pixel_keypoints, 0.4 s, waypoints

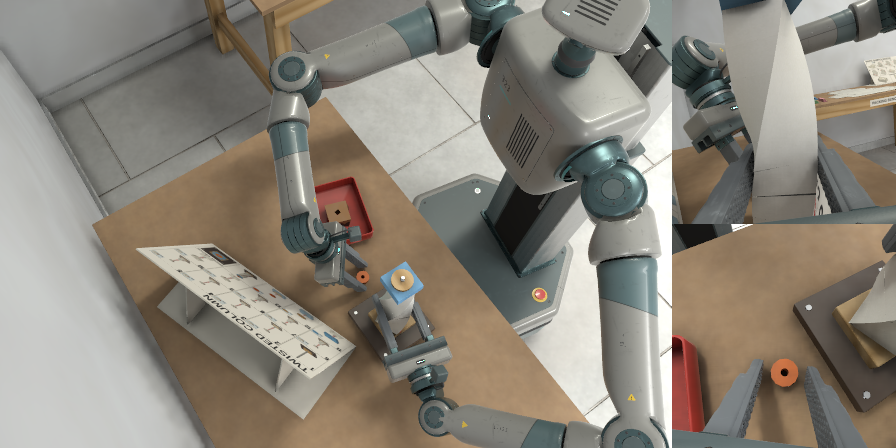R 56 119 1433, 47 39 79, -6 91 -42, 46. L 116 150 1304, -33 -86 39, 94 -30 14, 56. Base. Camera 1369, 0 -42 -91

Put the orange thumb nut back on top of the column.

R499548500 L576685502569598502538613502 B500500500
